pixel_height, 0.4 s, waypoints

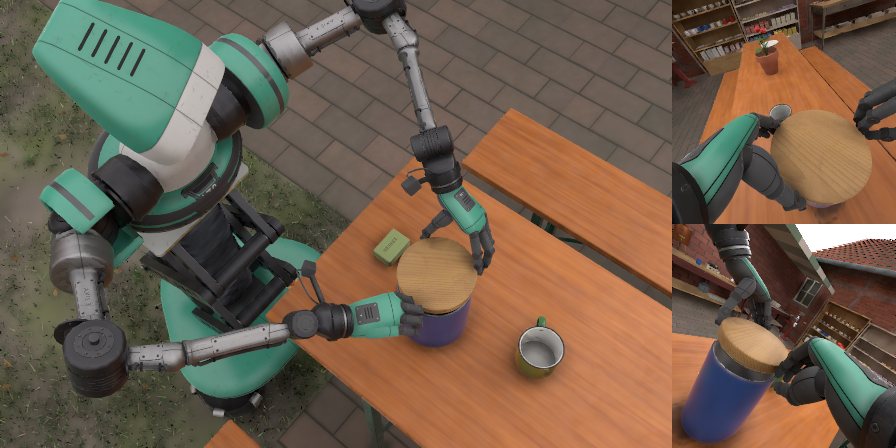R 18 1244 496, 50 85 19, 85 -52 8, 4, tips 15 37 124, 21 56 125, 4 56 125, -12 57 122, -28 59 109. L 109 1233 609, -23 92 -32, -82 -1 57, 96, tips 13 14 122, 20 -109 123, 4 -106 125, -12 -107 122, -28 -105 102. Camera 1446, -8 87 48, 100 9 0

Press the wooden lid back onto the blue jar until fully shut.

R409308199500500499512t500500500i503525503m500501500r500501500l500500500 L449255208499503500495t508495501i506518505m500500500l500500501
